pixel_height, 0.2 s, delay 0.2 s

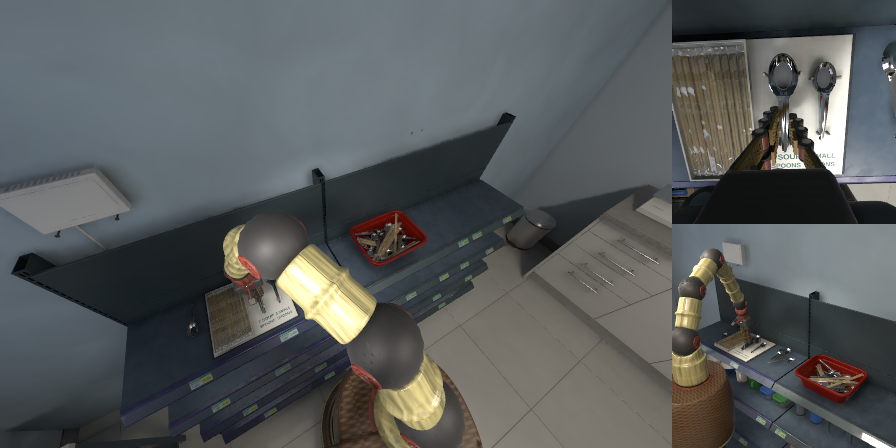R -323 897 396, -6 99 11, 88 0 47, 15. Base. Camera 956, 0 75 66, 100 -1 0

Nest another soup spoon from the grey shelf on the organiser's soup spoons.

R256294058500500500495 B500500500
